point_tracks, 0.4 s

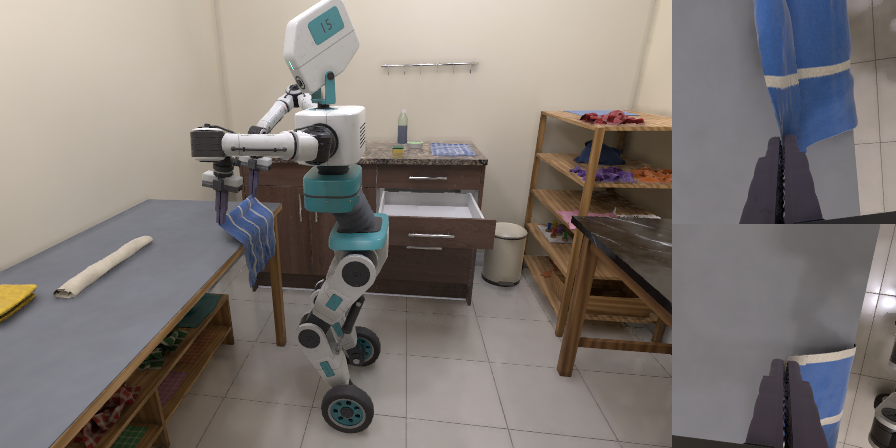R -359 -130 1738, -15 92 37, 97 20 -10, 3. L -412 -17 1440, -15 92 37, 97 20 -10, 3. Base. Camera 1351, -2 -94 -35
0: (253.9, 166.0, 1.693)
1: (249.4, 192.4, 1.739)
2: (254.5, 193.4, 1.737)
10: (221.4, 186.5, 1.395)
11: (223.0, 218.9, 1.439)
12: (216.9, 217.7, 1.441)
base: (0.000, 0.000, 0.000)

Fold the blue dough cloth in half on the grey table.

0: (239.2, 165.4, 1.705)
1: (233.5, 191.2, 1.751)
2: (239.0, 192.6, 1.749)
10: (203.8, 185.5, 1.406)
11: (204.5, 217.6, 1.450)
12: (197.8, 215.8, 1.453)
